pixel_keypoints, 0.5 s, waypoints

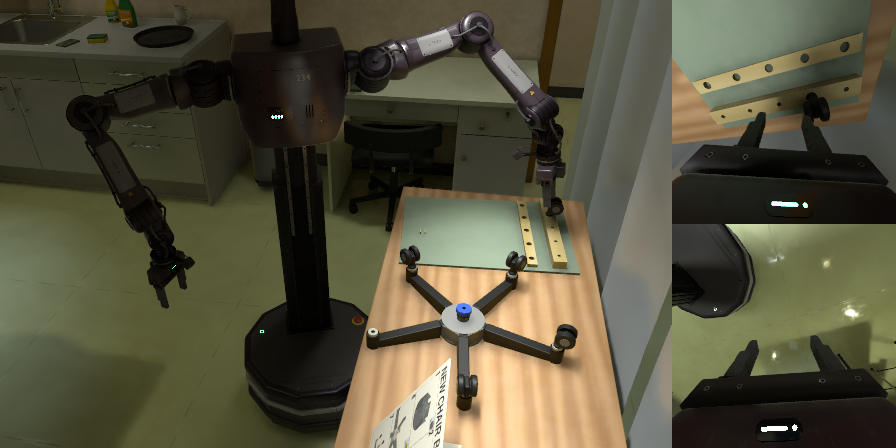R -457 198 1705, 4 82 58, -40 54 -74, 75. L 636 -77 1802, 20 85 49, 47 -52 71, 52. Base. Camera 1127, -4 -82 -58

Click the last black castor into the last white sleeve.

R330554500348588500328619500 L715398520713441525717459521 B500500500
